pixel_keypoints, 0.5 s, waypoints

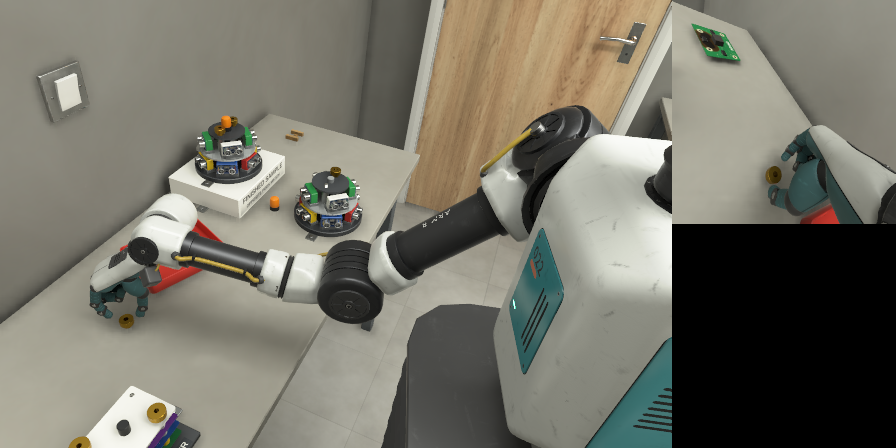R -383 158 876, -8 78 62, -99 3 -15, 24, tips 15 20 124, 15 74 125, 6 44 74, -10 40 66, -22 39 60. Base. Camera 737, 7 -78 -63

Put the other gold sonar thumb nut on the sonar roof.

R276570515302639514280641515t500500500i500500500m500500500r500500499l500500500 B500500500
